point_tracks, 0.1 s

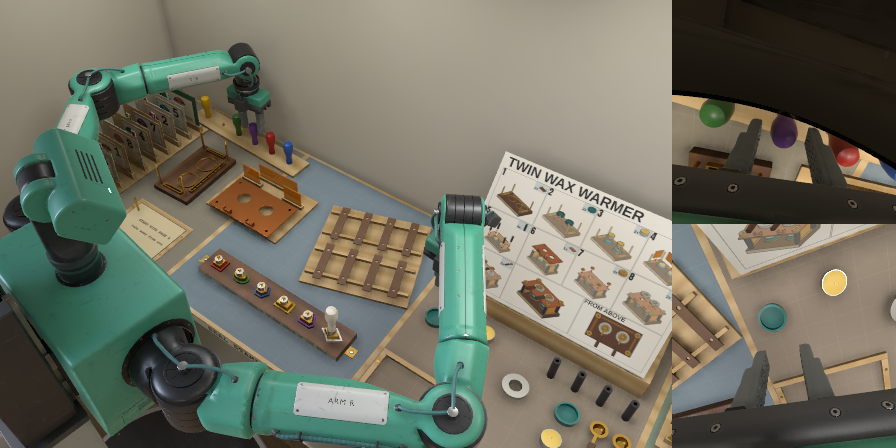R 228 125 1277, 1 68 73, 71 51 -49, 32. L -232 -274 1754, 2 68 73, 86 36 -36, 44. Base. Camera 1166, -1 -68 -73
0: (454.5, 245.8, 1.190)
1: (437.1, 277.7, 1.290)
2: (457.2, 291.9, 1.264)
10: (246.6, 88.7, 1.666)
11: (261.3, 128.2, 1.743)
12: (242.5, 121.2, 1.766)
base: (0.000, 0.000, 0.000)

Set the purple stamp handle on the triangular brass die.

0: (454.4, 245.8, 1.189)
1: (437.0, 277.7, 1.290)
2: (457.2, 291.9, 1.264)
10: (247.0, 92.1, 1.675)
11: (261.6, 131.3, 1.751)
12: (242.9, 124.2, 1.774)
